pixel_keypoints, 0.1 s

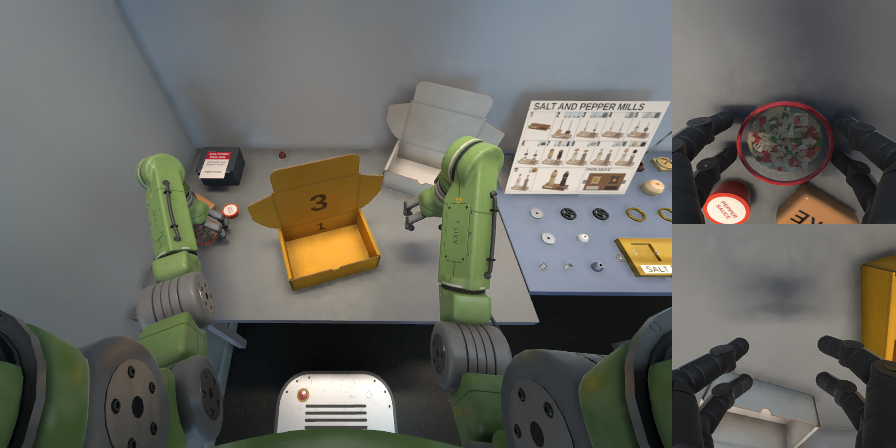R 226 -10 710, 0 36 93, -100 2 -1, 59, tips 19 -38 147, 18 37 147, -18 38 147, -18 -38 146. L -381 27 829, 0 54 84, -100 2 -1, 88, tips 18 52 146, 18 -52 146, -18 -52 147, -18 53 146. Base. Head 0 57. Camera 730, 0 -54 -84

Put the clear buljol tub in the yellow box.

R605461500605492500571493500t500500500i500499500m500500500 L352476500353513500386512500t500493500i500506500m500505500r500495500 B500500500
